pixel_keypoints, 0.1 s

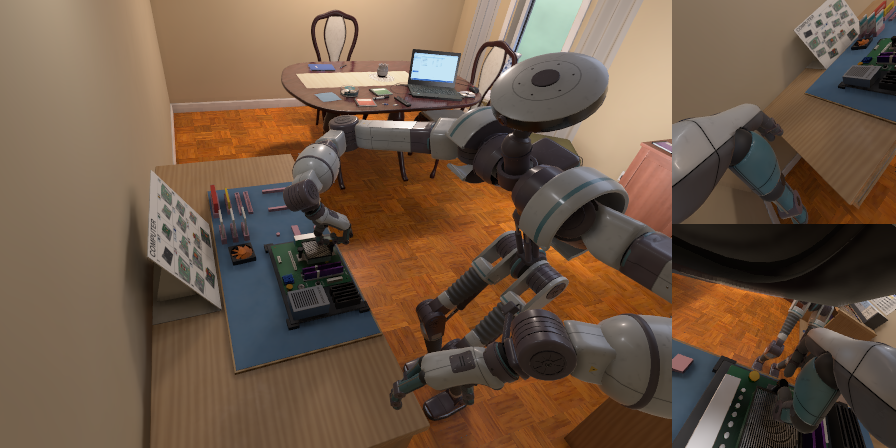R -12 71 1286, -9 78 62, 98 -3 18, 9, tips 24 37 133, 26 79 135, 9 54 92. L 192 340 743, -8 78 62, 100 7 4, 119, tips 22 14 152, 30 -130 154, 6 -130 154. Base. Camera 949, 9 -77 -63

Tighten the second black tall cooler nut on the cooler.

R499488500494530501499529499t500501500i499500500m500500500 L611704500630756500561752500 B500500500
